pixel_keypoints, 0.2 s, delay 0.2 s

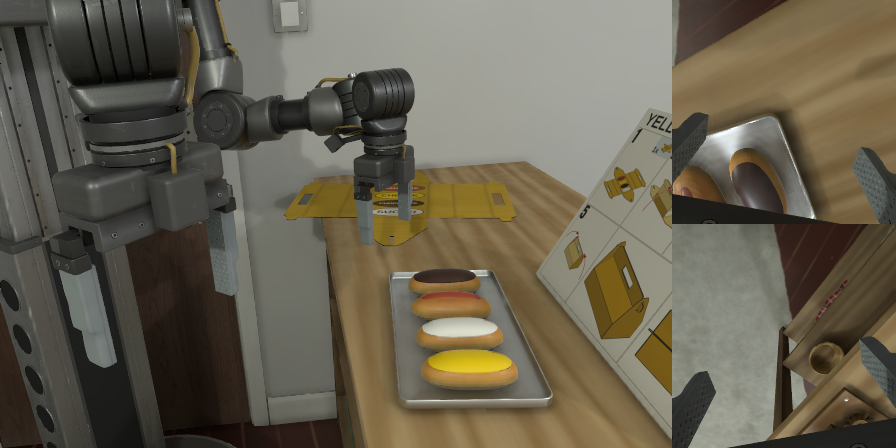R -129 66 437, 6 94 35, 58 -32 75, 110. L 82 0 917, 6 94 35, 58 -32 75, 110. Base. Camera 422, -5 -93 -35

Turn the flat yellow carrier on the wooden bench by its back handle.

R311408493264697494398585495 L550394497571484498531522498 B588500501
